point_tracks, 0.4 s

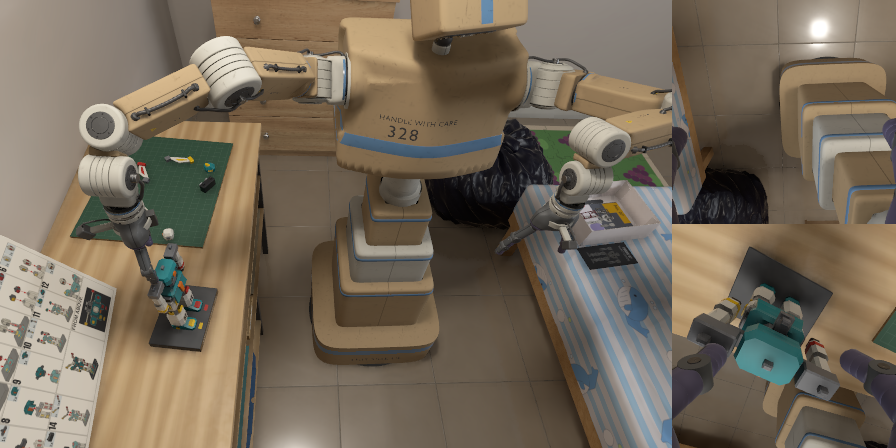R -369 69 865, -6 61 79, -35 -75 56, 76, tips 0 -46 146, 0 46 146. L 447 57 992, -7 61 79, -100 1 -9, 126, tips 0 75 146, 0 -74 147. Base. Camera 1784, 7 -61 -79
0: (131.1, 220.7, 0.770)
1: (152.3, 277.6, 0.838)
2: (146.9, 239.3, 0.891)
3: (0.000, -0.046, 0.146)
4: (0.000, 0.046, 0.146)
10: (555.4, 215.4, 0.897)
11: (500.1, 248.5, 0.985)
12: (561.3, 247.6, 0.998)
13: (0.000, 0.075, 0.146)
14: (0.000, -0.074, 0.147)
base: (0.000, 0.000, 0.000)

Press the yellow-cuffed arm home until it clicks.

0: (132.0, 222.9, 0.775)
1: (153.1, 279.4, 0.843)
2: (147.6, 241.0, 0.896)
3: (0.000, -0.047, 0.146)
10: (555.4, 215.5, 0.897)
11: (500.0, 248.6, 0.986)
12: (561.2, 247.7, 0.999)
